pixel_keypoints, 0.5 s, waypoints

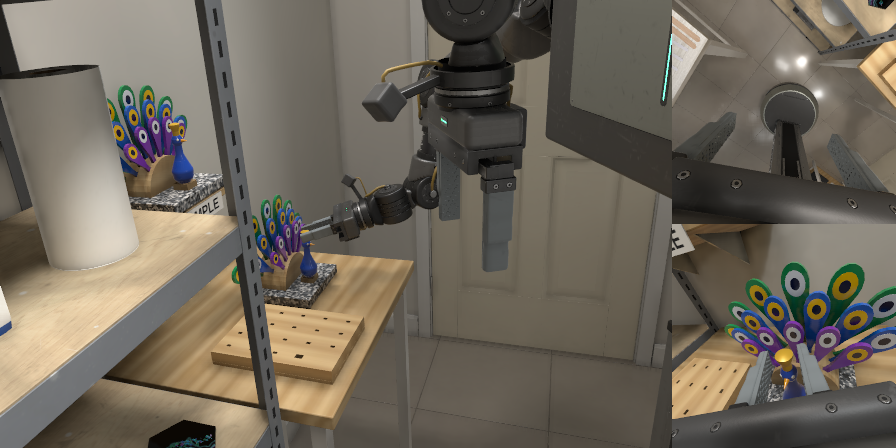R -67 22 1328, -94 32 13, 0 -39 92, 32. L 126 6 548, 8 92 38, -14 -37 92, 110. Base. Camera 663, -8 -92 -38

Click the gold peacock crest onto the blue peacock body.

R537479493487511493487498493 L633318500 B500500500
